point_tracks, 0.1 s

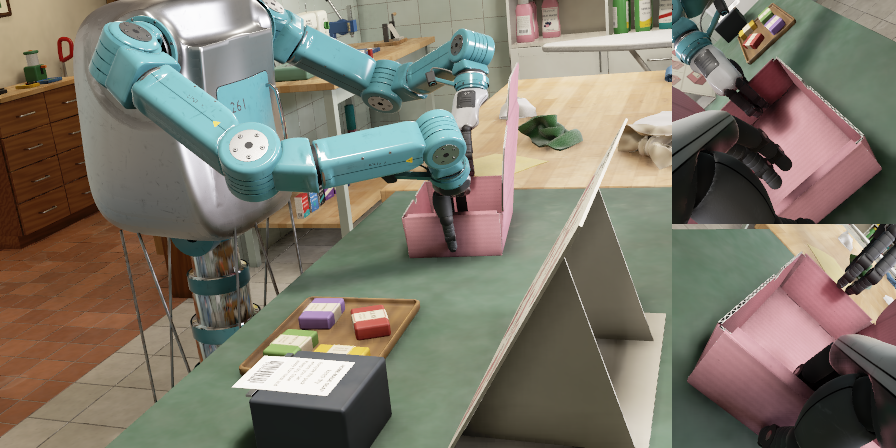R 196 29 1455, 12 95 28, 32 -30 90, 8, tips 16 36 124, 21 58 125, 4 59 124. L 247 -115 1659, 14 92 37, 25 -39 89, 46, tips 15 -22 124, 21 -87 126, 3 -79 127. Base. Camera 501, -13 -95 -29
0: (446.9, 170.2, 1.422)
1: (451.3, 242.8, 1.442)
2: (454.6, 237.6, 1.467)
3: (0.016, 0.036, 0.124)
4: (0.021, 0.058, 0.125)
5: (0.004, 0.059, 0.124)
10: (459.5, 101.0, 1.615)
11: (467.3, 156.8, 1.688)
12: (463.3, 168.2, 1.630)
13: (0.015, -0.022, 0.124)
14: (0.021, -0.087, 0.126)
15: (0.003, -0.079, 0.127)
base: (0.000, 0.000, 0.000)

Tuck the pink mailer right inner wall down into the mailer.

0: (446.8, 170.2, 1.421)
1: (451.7, 242.1, 1.445)
2: (454.1, 238.3, 1.463)
3: (0.016, 0.039, 0.123)
4: (0.021, 0.056, 0.125)
10: (451.2, 93.8, 1.586)
11: (459.6, 152.2, 1.661)
12: (453.9, 164.0, 1.581)
13: (0.015, -0.011, 0.125)
14: (0.021, -0.092, 0.125)
15: (0.004, -0.089, 0.125)
